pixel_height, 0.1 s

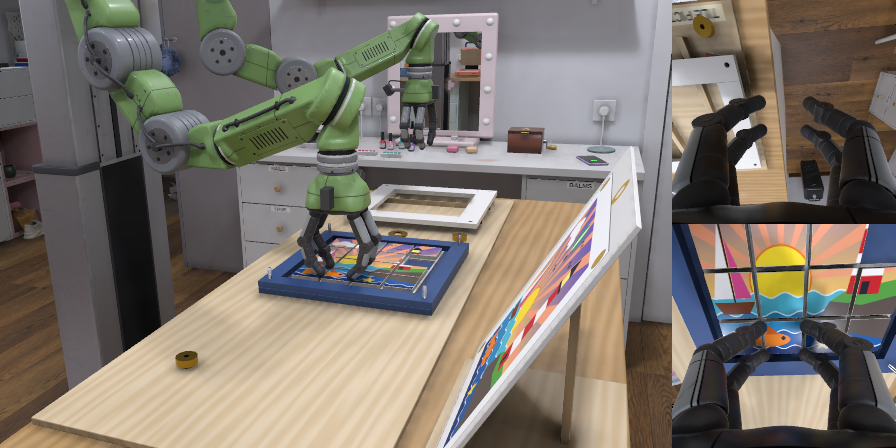R -3 355 953, 0 100 0, 93 0 -38, 34, tips 18 -25 146, 18 25 146, -18 25 147, -18 -26 146. L 194 276 1595, 0 100 0, 45 0 89, 39, tips 18 27 147, 18 -28 146, -18 -28 146, -18 28 147. Base. Camera 400, -1 29 96, 100 3 0

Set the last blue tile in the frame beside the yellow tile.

R340255059500493500509t500494500i500506500m500506500r500495500 L418140124t500501500i500500500m500500500r500500500 B500500500
